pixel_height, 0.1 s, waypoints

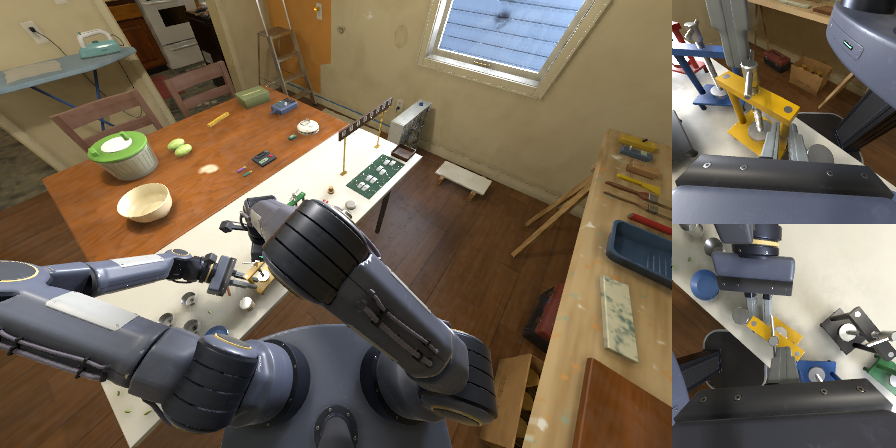R -228 619 324, -26 97 -3, -12 0 99, 0. L -267 702 274, 85 53 -4, -5 0 -100, 12. Camera 768, 0 81 59, 100 0 0

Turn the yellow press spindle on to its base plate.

R261263149500500500501 L252282066500500500488
